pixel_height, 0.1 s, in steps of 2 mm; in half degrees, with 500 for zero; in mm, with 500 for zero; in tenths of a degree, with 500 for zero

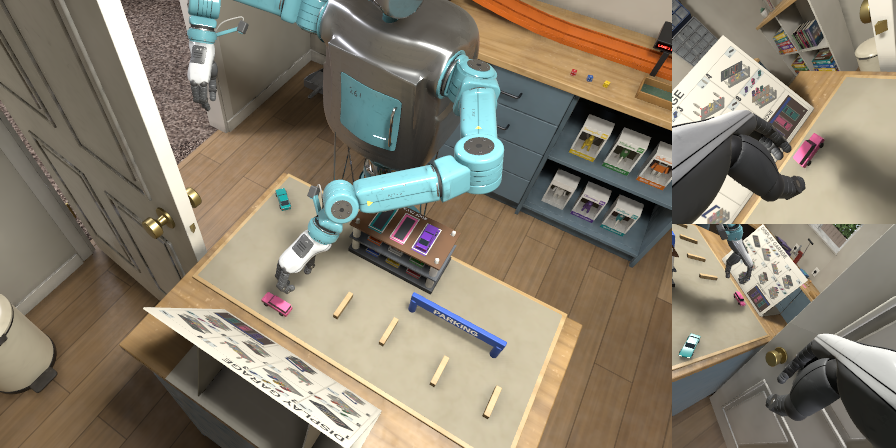R -291 800 952, 0 100 0, -21 0 -98, 10, tips 15 29 124, 15 65 125, 7 43 74. L -64 941 546, 1 100 1, 76 -1 65, 37, tips 15 -21 125, 21 -73 125, 4 -73 125. Base. Camera 1910, 2 81 59, 100 -2 0

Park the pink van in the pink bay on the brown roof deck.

R209100555500500500501t500500500i501500500m500500500 L279288470499479500501t500500500m500501500
